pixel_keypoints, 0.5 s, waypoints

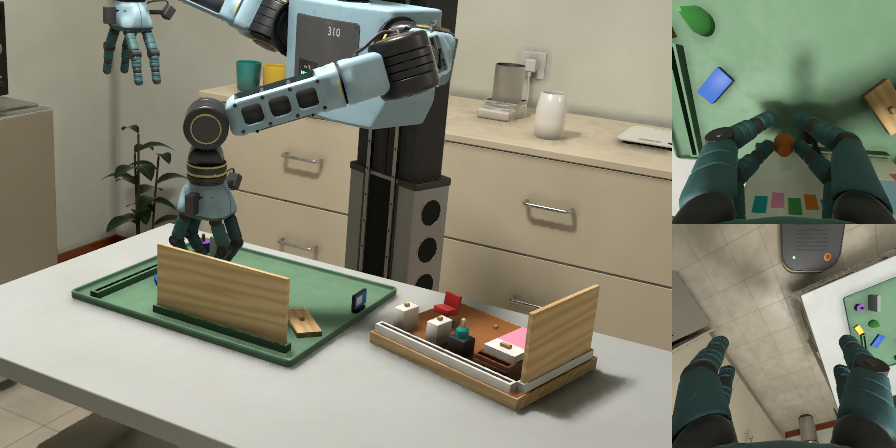R -391 -290 1746, -6 95 31, 63 28 -73, 112, tips 19 -66 131, 19 66 131, -19 66 131, -19 -66 131. L -200 60 1414, -5 94 34, 90 19 -39, 16, tips 19 17 131, 19 -16 131, -19 -18 132, -19 19 132. Base. Camera 577, 6 -95 -31

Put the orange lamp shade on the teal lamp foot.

R295177500 L417419474428538473405529476t500501500i500499500m500505498r500494498 B500500500
